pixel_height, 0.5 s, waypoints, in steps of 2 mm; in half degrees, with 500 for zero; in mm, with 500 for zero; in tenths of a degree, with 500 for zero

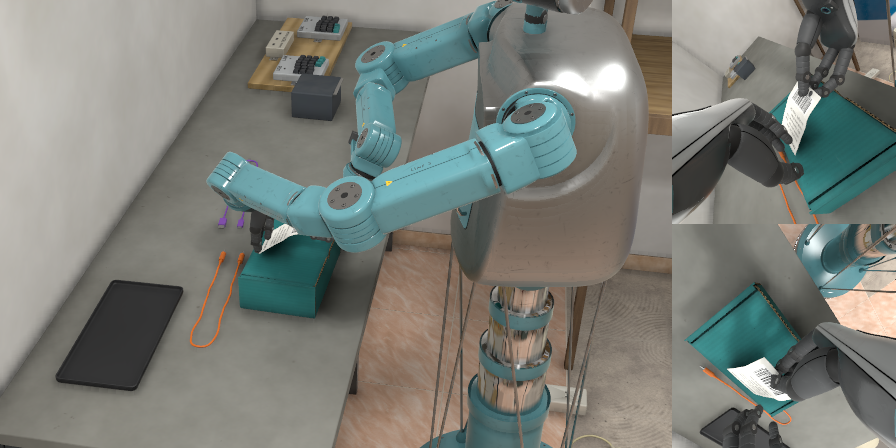R -46 1069 1645, -90 43 0, 43 90 -10, 0, tips 15 41 123, 21 50 125, 3 51 123. L -136 1075 1601, 0 100 0, -22 0 -98, 30, tips 15 -24 124, 21 -69 125, 4 -69 125. Base. Camera 2026, 0 54 84, 100 -1 0

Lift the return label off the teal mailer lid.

R313238463500500500500t503524489i498482491m501493496 L271235460500500500499t500500500i500500500m500500500 B500500500
